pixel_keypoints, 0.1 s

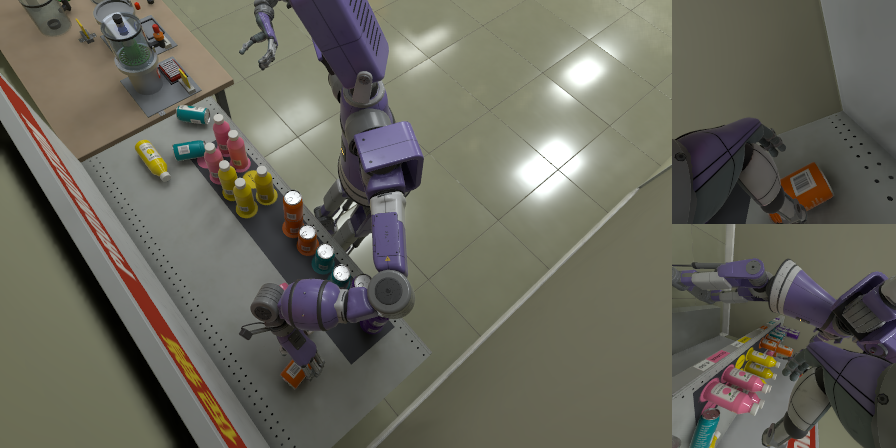R -273 -545 1334, -62 78 -2, 76 61 -22, 77, tips 15 1 124, 21 93 126, 4 93 126, -12 94 121. L -101 366 1061, -8 61 79, -78 -53 33, 78, tips 15 0 125, 21 -94 126, 4 -93 126, -13 -93 121. Base. Camera 1214, 7 -42 -90

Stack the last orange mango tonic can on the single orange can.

R440210500405240501429264499t500500500i500501500m500501500r500500500 L461682503446688504476726501t501501500i500500500m500500500r500500500 B500500500
